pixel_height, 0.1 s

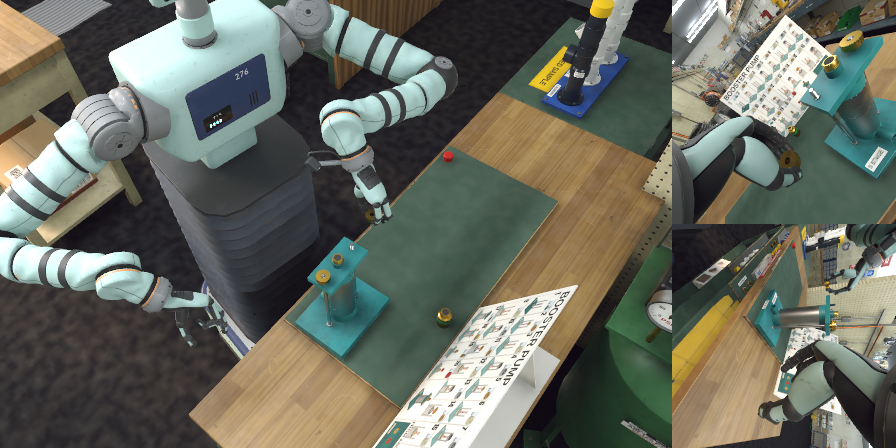R -295 980 472, 24 82 -52, 91 0 41, 32, tips 13 8 105, 13 70 106, 5 37 62. L 20 928 703, -1 100 1, -65 -2 76, 19, tips 13 -23 104, 18 -55 105, 3 -55 105. Base. Camera 1144, -4 80 59, 100 5 0

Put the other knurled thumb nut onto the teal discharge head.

R207334163500500500499t500500500i500500500m500500500 L362220247500483500485t501487496i499508498m500504498 B500500500
